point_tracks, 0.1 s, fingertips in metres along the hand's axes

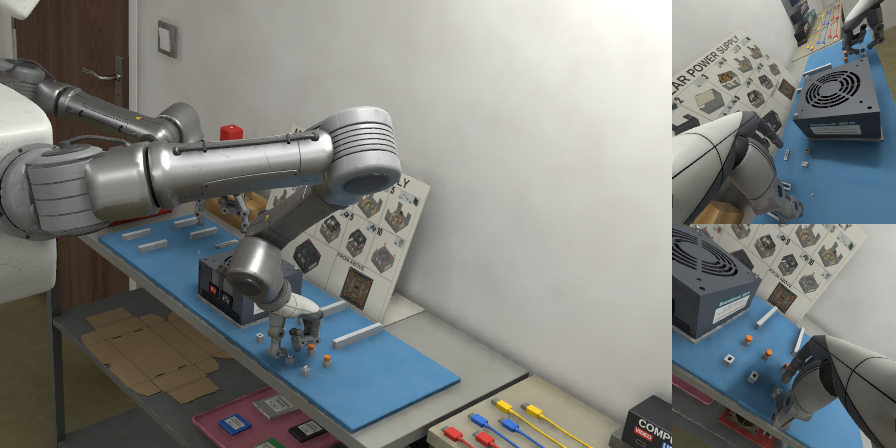R -82 231 1647, -9 91 40, 75 -20 63, 8, tips 17 33 122, 19 68 124, 7 47 80, -11 44 71. L -244 1 1954, -9 91 40, -98 -14 10, 54, tips 11 -3 134, 16 -99 135, 7 -47 80, -11 -44 71. Base. Camera 922, 9 -91 -41
0: (294.3, 292.6, 1.599)
1: (283.4, 353.6, 1.638)
2: (295.5, 349.0, 1.656)
3 thumb: (0.017, 0.033, 0.122)
4 index: (0.019, 0.068, 0.124)
5 middle: (0.007, 0.047, 0.080)
6 ring: (-0.011, 0.044, 0.071)
10: (223.3, 170.9, 1.905)
11: (204.2, 220.8, 1.957)
12: (237.9, 225.8, 1.950)
13 thumb: (0.011, -0.003, 0.134)
14 index: (0.016, -0.099, 0.135)
15 middle: (0.007, -0.047, 0.080)
16 ring: (-0.011, -0.044, 0.071)
base: (0.000, 0.000, 0.000)

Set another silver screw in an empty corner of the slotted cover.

0: (293.7, 296.6, 1.602)
1: (282.8, 357.4, 1.642)
2: (294.9, 352.9, 1.659)
4 index: (0.018, 0.068, 0.124)
10: (223.3, 170.9, 1.905)
11: (204.3, 220.8, 1.957)
12: (237.8, 225.7, 1.950)
13 thumb: (0.011, -0.003, 0.133)
